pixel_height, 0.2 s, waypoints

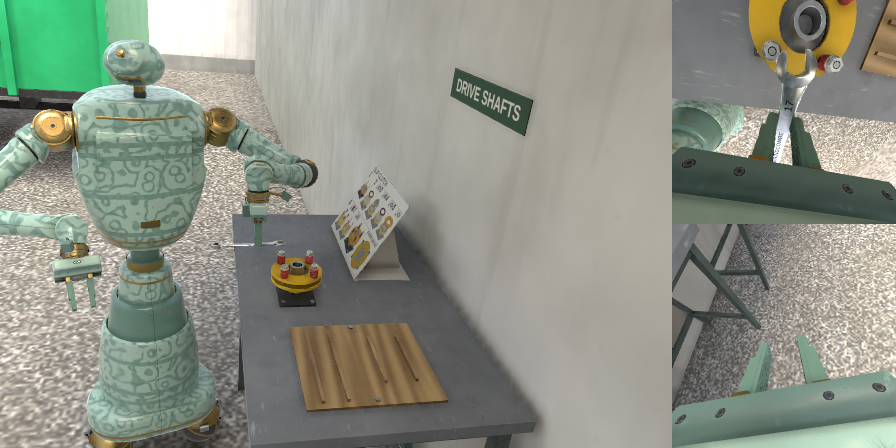R -567 814 1203, 35 70 -62, -87 0 -49, 33. L -160 720 1458, 5 99 -15, 15 -16 -98, 18. Base. Camera 890, 4 40 91, 100 -10 0

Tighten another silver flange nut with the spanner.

R082303076 L259246149493475497482
